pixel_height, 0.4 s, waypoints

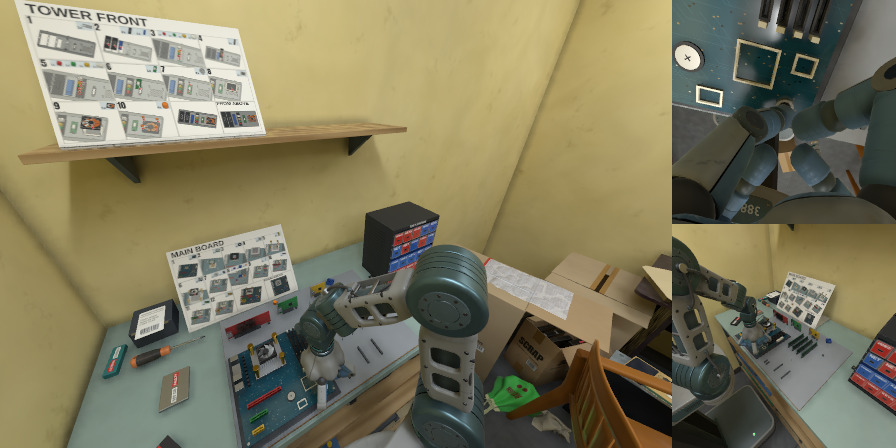R -34 682 335, 0 100 0, 100 0 0, 1, tips 0 0 158, 21 0 124, 0 21 125, -21 0 124. Base. Camera 739, 0 48 88, 100 0 0

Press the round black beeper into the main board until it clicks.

R322375073500500500506t500497501i500500500m500500500r500500500 B500500500
